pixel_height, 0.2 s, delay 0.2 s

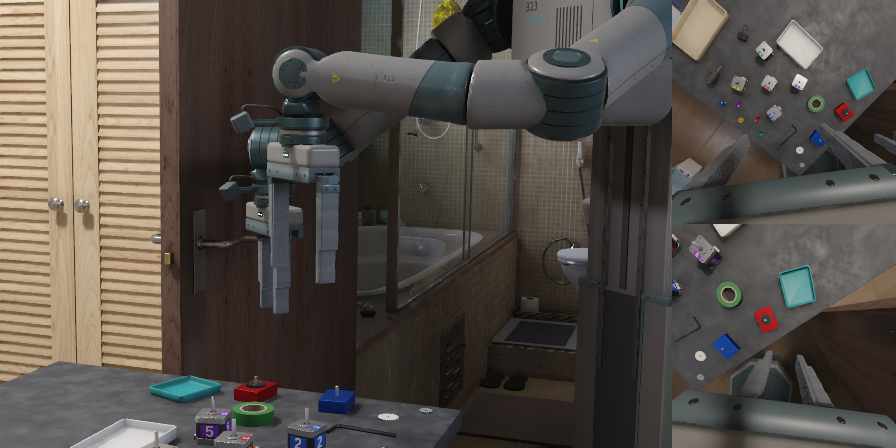R -99 333 1593, 1 100 1, -48 0 88, 43. L -44 220 1301, 0 100 0, -48 0 88, 128. Camera 473, 0 12 99, 100 -1 0

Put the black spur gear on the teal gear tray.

R256351075499500501500 L301265252
